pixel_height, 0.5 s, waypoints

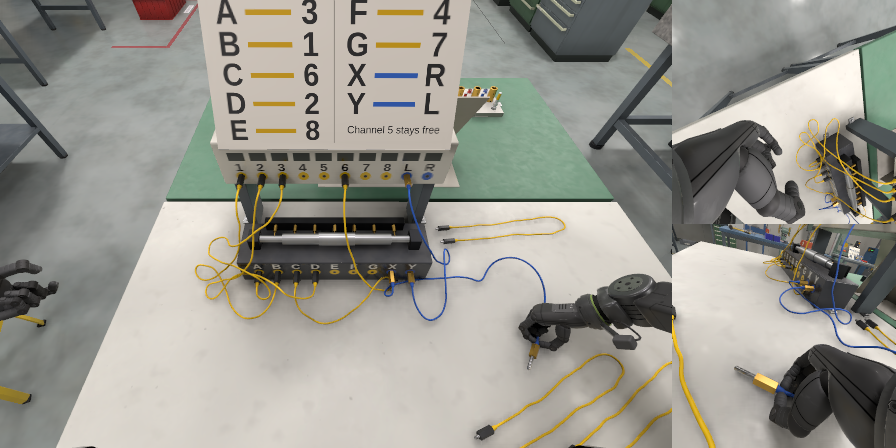R 418 679 201, -13 90 -41, -80 14 58, 0, tips 15 29 91, 16 45 91, 6 36 62, -8 34 56, -18 33 50. L -441 438 230, 92 16 36, 18 -98 0, 23, tips 14 -15 91, 14 -64 92, 6 -37 62, -8 -34 55, -18 -33 50. Base. Head 0 53. Camera 676, 0 80 61, 100 0 0

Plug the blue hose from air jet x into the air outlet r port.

R540338026500499501501t501508497i501494497m500500496r500500497l500500498 L050276239500500499501t500501501i500500500m500500500r500500499l500500500 B500500500
